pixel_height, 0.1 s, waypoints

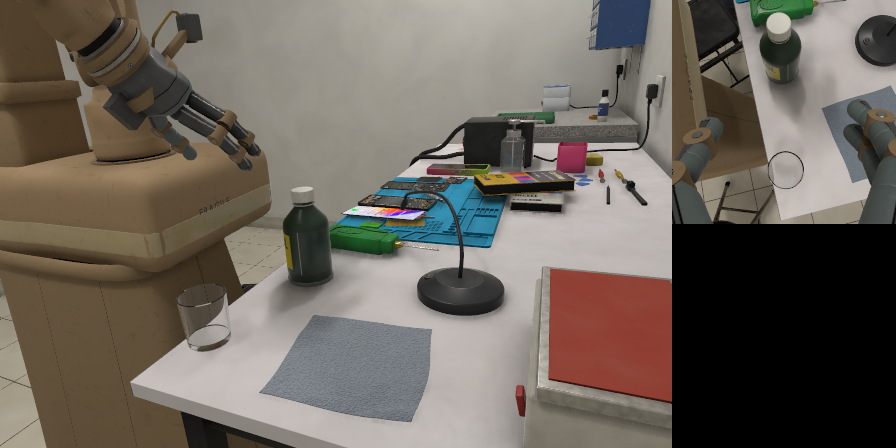R -140 72 495, 39 76 52, 81 -1 -59, 85, tips 0 -50 122, 10 49 123, -10 49 123. Camera 286, -2 32 95, 100 8 0

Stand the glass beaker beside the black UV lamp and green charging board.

R138157222514553486501t500499500i500501500m500501500
